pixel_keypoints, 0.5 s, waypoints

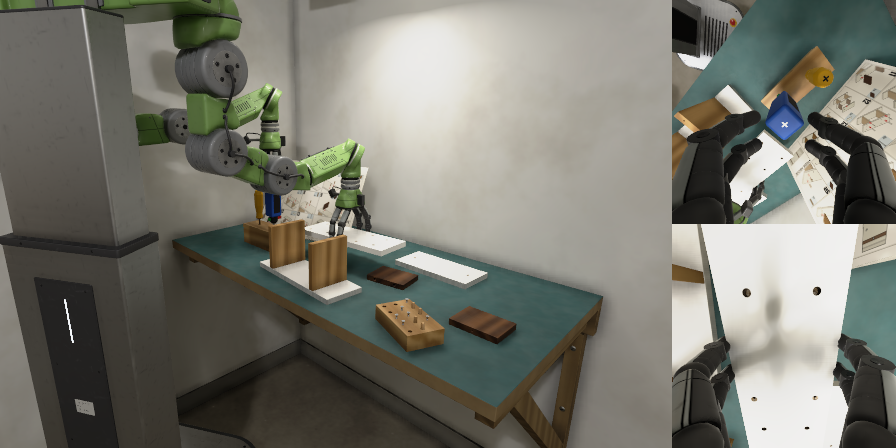R 45 33 1357, 1 96 27, 69 -21 70, 113, tips 19 -65 148, 18 64 148, -18 64 147, -18 -65 147. L -214 -157 1436, 0 96 28, 1 -28 96, 52, tips 18 34 147, 18 -34 147, -18 -34 147, -18 34 147. Base. Camera 503, 0 -96 -28

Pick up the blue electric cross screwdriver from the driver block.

R513458500501520504526507496t500545499i500433491m500431488r500568492 L435425522438475518435481525t500500500i500500500m500500500r500500500 B500500500
